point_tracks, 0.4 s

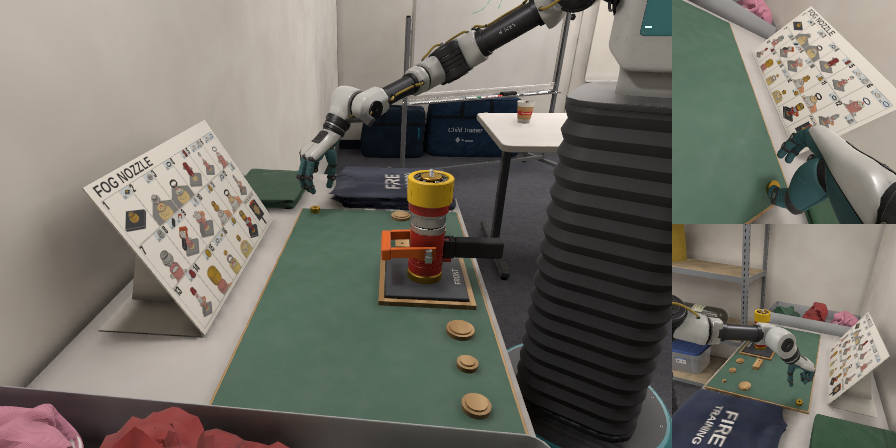R -40 -98 1160, 2 91 41, -81 26 -52, 39, tips 15 20 125, 23 74 126, 6 74 125, -10 40 66, -22 39 59. Base. Camera 490, -2 -91 -42
0: (317.4, 138.0, 1.110)
1: (328.8, 182.1, 1.175)
2: (309.4, 187.1, 1.144)
3: (0.015, 0.020, 0.125)
4: (0.023, 0.074, 0.126)
5: (0.006, 0.074, 0.125)
6: (-0.010, 0.040, 0.066)
7: (-0.022, 0.039, 0.059)
base: (0.000, 0.000, 0.000)

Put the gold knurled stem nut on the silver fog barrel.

0: (311.0, 150.5, 1.151)
1: (323.7, 192.9, 1.212)
2: (302.4, 196.6, 1.191)
3: (0.015, 0.019, 0.125)
6: (-0.010, 0.040, 0.067)
7: (-0.021, 0.039, 0.060)
